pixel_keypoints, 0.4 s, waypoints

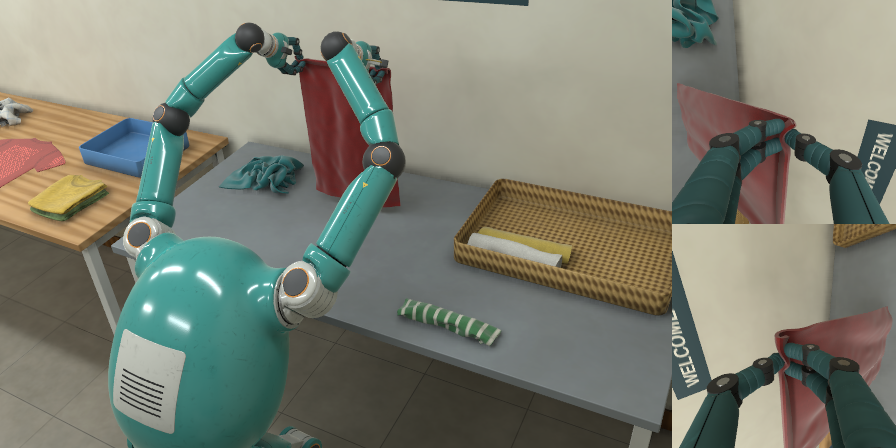R 108 -403 1760, 46 1 89, -19 98 9, 0, tips 0 -7 143, 12 8 144, -12 7 145. L -103 -454 1873, 47 2 88, 20 -98 -8, 0, tips 0 8 144, 12 -8 145, -12 -8 144. Base. Camera 1153, -10 -82 -56

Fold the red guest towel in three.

R521262502541274502539285502t500519489i500485493m500485493 L438247503462259503461270503t500480489i500515493m500515493 B500500500
